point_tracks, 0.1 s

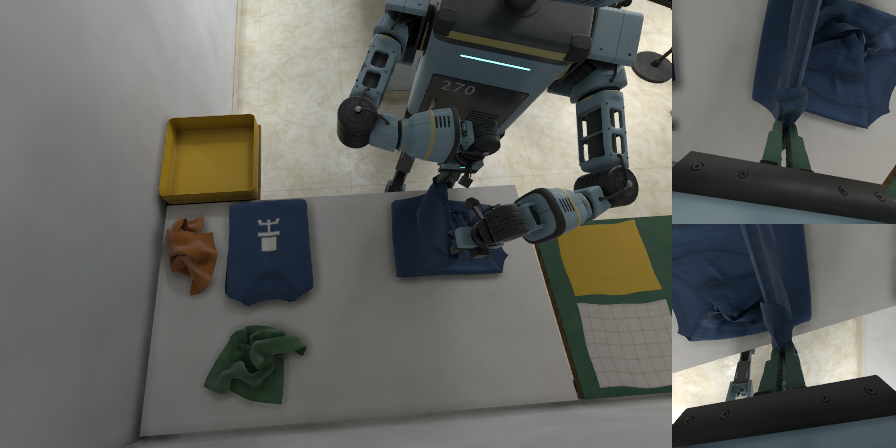R 322 -138 988, -17 34 92, -98 -1 -17, 6. L 335 71 911, -18 35 92, 98 2 18, 7. Base. Camera 1114, 1 -35 -94
0: (463.1, 156.0, 0.877)
1: (446.1, 177.4, 0.990)
2: (438.0, 177.1, 0.986)
10: (481.2, 235.2, 0.801)
11: (460.3, 248.7, 0.914)
12: (451.3, 248.7, 0.909)
base: (0.000, 0.000, 0.000)

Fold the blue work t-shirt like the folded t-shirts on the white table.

0: (462.9, 155.9, 0.877)
1: (445.9, 177.3, 0.990)
2: (437.7, 176.9, 0.986)
10: (481.1, 235.1, 0.801)
11: (459.6, 248.6, 0.914)
12: (451.6, 248.6, 0.909)
base: (-0.002, 0.006, 0.001)
